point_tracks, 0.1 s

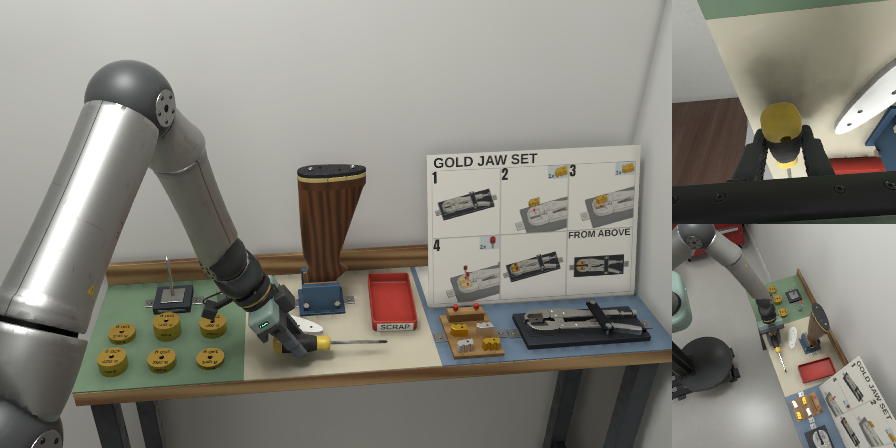R -67 210 1179, 52 71 48, -9 -51 86, 33. Camera 821, -1 -86 -51
0: (258.4, 297.4, 1.122)
1: (297.9, 352.1, 1.156)
2: (296.7, 332.4, 1.201)

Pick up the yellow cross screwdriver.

0: (257.4, 286.9, 1.110)
1: (297.1, 336.2, 1.159)
2: (296.7, 328.7, 1.176)
